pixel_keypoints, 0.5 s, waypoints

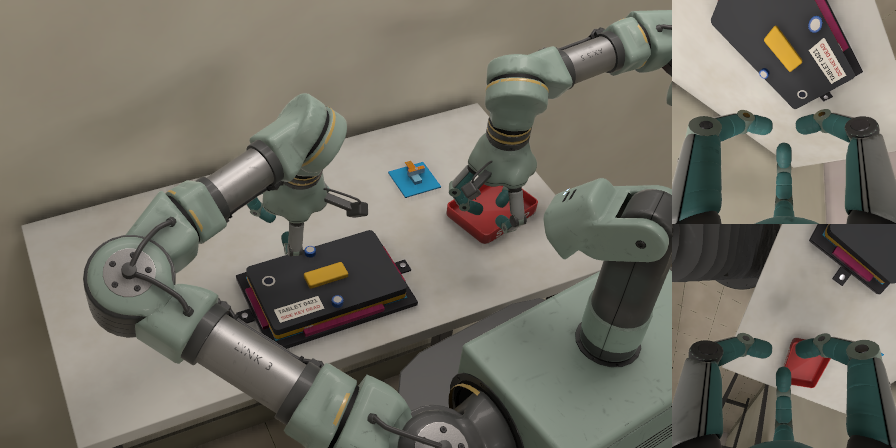R 234 -15 1357, -1 70 72, -39 -66 64, 30, tips 0 -23 133, 20 11 132, -20 11 132. L -73 2 1293, -17 47 87, 18 88 -44, 29, tips 0 23 133, 19 -11 132, -19 -11 132. Base. Camera 1081, 1 -70 -72

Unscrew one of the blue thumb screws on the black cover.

R666394500664501499646465501t500500500i500500500m500500500 L506439490507549472500515480t500500500i500500500m500500500 B500500500
